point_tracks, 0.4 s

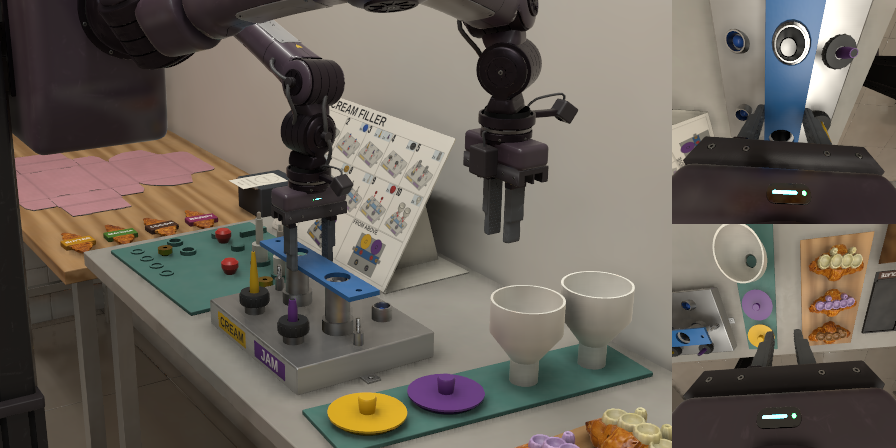R 212 6 1400, 1 94 33, 51 28 -81, 28. L -42 55 1746, 0 94 33, -85 17 -49, 53. Base. Camera 1613, -1 -94 -33
0: (505.1, 136.2, 1.360)
1: (489.3, 222.1, 1.420)
2: (512.9, 232.8, 1.381)
10: (308.1, 185.7, 1.707)
11: (288.7, 262.2, 1.728)
12: (328.7, 253.5, 1.764)
base: (0.000, 0.000, 0.000)

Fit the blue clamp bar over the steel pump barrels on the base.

0: (505.1, 136.2, 1.360)
1: (489.4, 222.3, 1.420)
2: (513.0, 232.9, 1.381)
10: (308.3, 192.9, 1.710)
11: (291.8, 268.6, 1.734)
12: (326.3, 261.0, 1.765)
